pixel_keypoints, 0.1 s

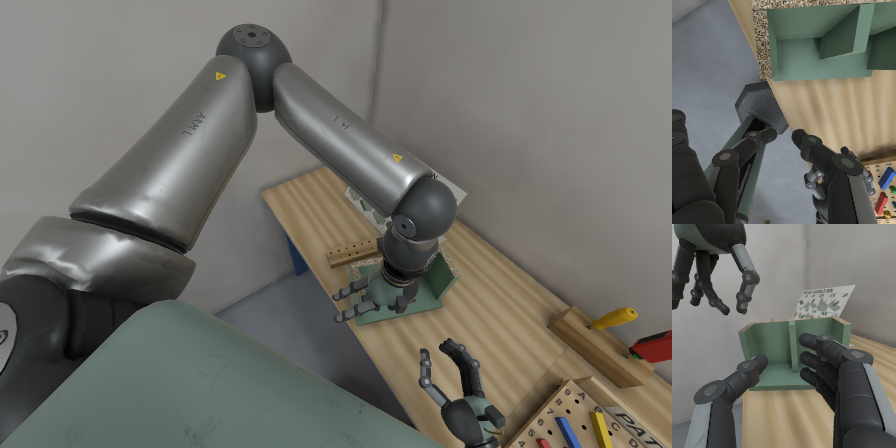R 220 279 532, -26 -75 60, 97 -19 18, 36, tips 0 -28 145, 23 26 147, 0 26 147, -23 26 146. L 105 178 536, -1 64 77, 100 -6 6, 16, tips 0 18 145, 23 -103 129, 0 -16 147, -23 -102 129. Base. Camera 775, 0 -64 -77

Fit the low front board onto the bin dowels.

R633795497587698496613685498t500500501i500500500m500500500r500501500 L557583496554620496541622497t500500500i500500501m500500500r500501500 B459455527
